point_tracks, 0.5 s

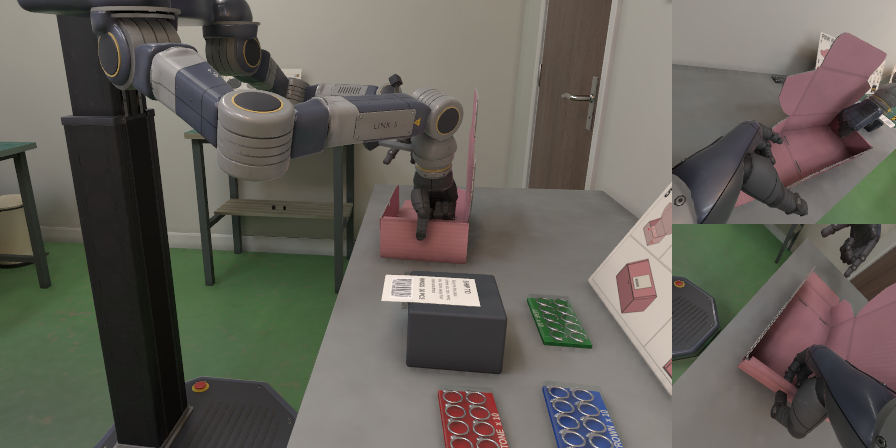R 154 32 921, -3 100 4, 21 -3 98, 3, tips 20 33 107, 20 54 101, 6 47 65, -10 43 53, -22 42 51. L 169 -137 1192, -36 79 -50, -93 -24 30, 62, tips 15 6 125, 15 -98 126, 6 -44 74, -10 -40 66, -21 -39 59. Base. Camera 1158, -1 -95 -32
0: (424.6, 173.2, 0.917)
1: (421.9, 241.8, 0.910)
2: (422.5, 240.9, 0.932)
3: (0.020, 0.033, 0.107)
4: (0.020, 0.054, 0.101)
5: (0.006, 0.047, 0.065)
6: (-0.010, 0.043, 0.053)
7: (-0.022, 0.042, 0.051)
10: (423.6, 126.6, 1.252)
11: (392.0, 159.7, 1.204)
12: (426.6, 166.9, 1.180)
13: (0.015, 0.006, 0.125)
14: (0.015, -0.098, 0.126)
15: (0.006, -0.044, 0.074)
16: (-0.010, -0.040, 0.066)
17: (-0.021, -0.039, 0.059)
base: (0.000, 0.000, 0.000)

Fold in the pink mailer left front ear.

0: (424.5, 182.8, 0.926)
1: (419.9, 250.5, 0.916)
2: (420.5, 250.0, 0.936)
3: (0.019, 0.047, 0.098)
4: (0.020, 0.049, 0.101)
5: (0.006, 0.046, 0.064)
6: (-0.011, 0.043, 0.056)
10: (422.5, 123.0, 1.234)
11: (392.5, 164.1, 1.215)
12: (419.0, 166.4, 1.176)
13: (0.015, -0.002, 0.126)
14: (0.015, -0.091, 0.127)
15: (0.006, -0.044, 0.073)
16: (-0.010, -0.041, 0.065)
